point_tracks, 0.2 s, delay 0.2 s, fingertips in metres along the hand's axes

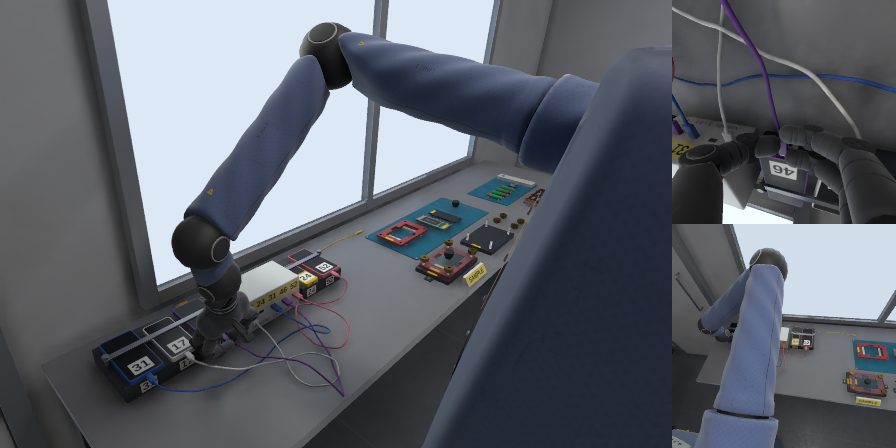R -243 259 955, -14 62 77, -72 47 -51, 1, tips 0 -16 159, 15 4 159, -15 12 160. Base. Camera 707, 4 -90 -44
0: (223.0, 315.1, 0.862)
1: (230.2, 336.3, 0.960)
2: (222.1, 342.1, 0.949)
3 thumb: (0.000, -0.016, 0.159)
4 index: (0.015, 0.004, 0.159)
5 middle: (-0.015, 0.012, 0.160)
base: (0.000, 0.000, 0.000)

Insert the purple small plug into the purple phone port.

0: (222.2, 314.5, 0.863)
1: (231.7, 334.7, 0.964)
2: (219.2, 343.6, 0.947)
3 thumb: (0.000, -0.019, 0.158)
4 index: (0.015, 0.018, 0.160)
5 middle: (-0.015, 0.018, 0.160)
